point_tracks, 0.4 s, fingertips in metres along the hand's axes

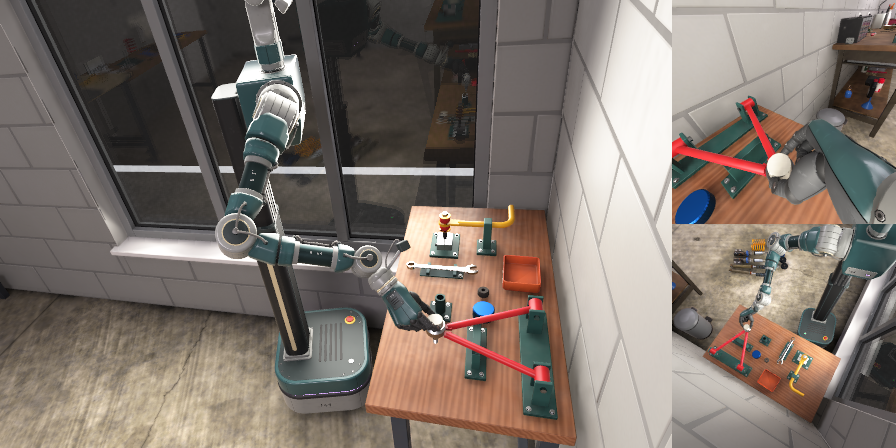R 241 240 1161, 75 49 44, 11 57 -82, 21, tips 15 21 124, 15 67 125, 7 45 62, -10 42 56, -22 42 51. Base. Camera 1010, -14 -80 -58
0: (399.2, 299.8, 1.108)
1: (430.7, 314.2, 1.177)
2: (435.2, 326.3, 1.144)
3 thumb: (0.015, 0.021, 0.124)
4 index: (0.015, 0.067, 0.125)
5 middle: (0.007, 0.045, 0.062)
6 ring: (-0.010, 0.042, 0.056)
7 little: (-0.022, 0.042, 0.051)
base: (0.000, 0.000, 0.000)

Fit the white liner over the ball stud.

0: (399.6, 300.2, 1.108)
1: (430.9, 314.6, 1.178)
2: (435.5, 326.9, 1.144)
3 thumb: (0.015, 0.019, 0.124)
4 index: (0.015, 0.068, 0.125)
6 ring: (-0.010, 0.041, 0.057)
7 little: (-0.021, 0.041, 0.051)
